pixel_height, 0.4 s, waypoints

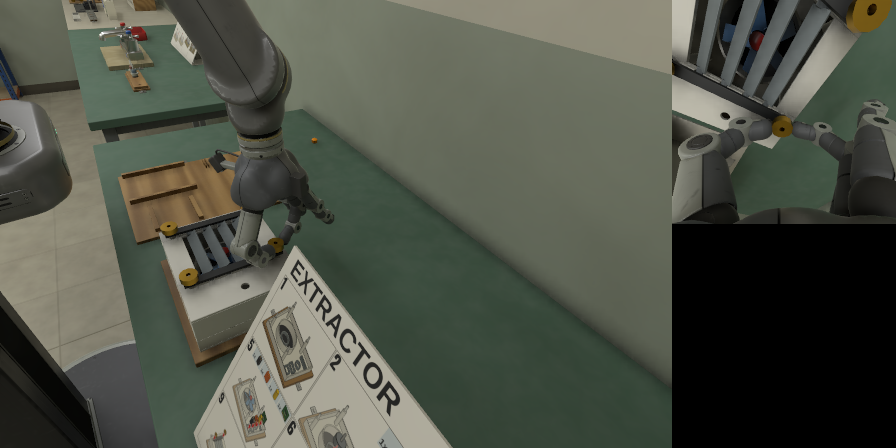R -74 414 448, 8 100 -3, 51 -2 86, 22, tips 0 -26 158, 30 108 170, 0 19 160, -30 110 169. Base. Camera 511, 3 63 78, 100 -5 0

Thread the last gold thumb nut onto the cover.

R277247097500598500486t500502499i500506495m500496499r500504497 B500500500
